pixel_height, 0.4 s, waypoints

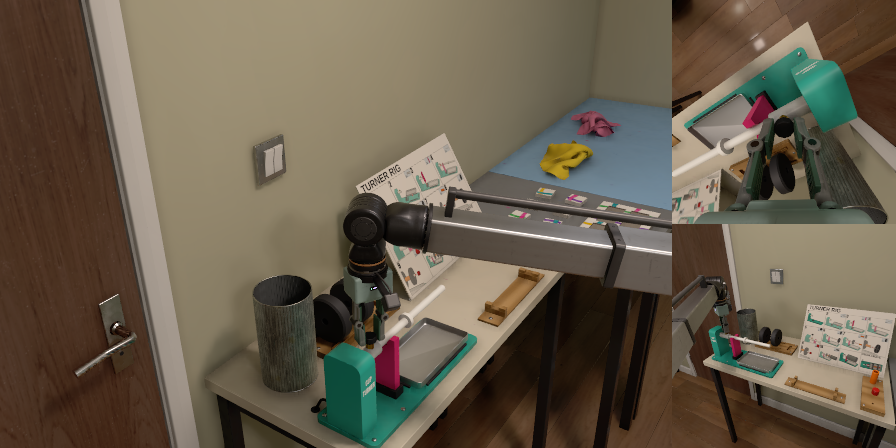R 25 738 1029, 0 100 0, -91 0 -40, 25. Camera 915, -2 45 89, 100 5 0

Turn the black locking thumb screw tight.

R368332177500623500494
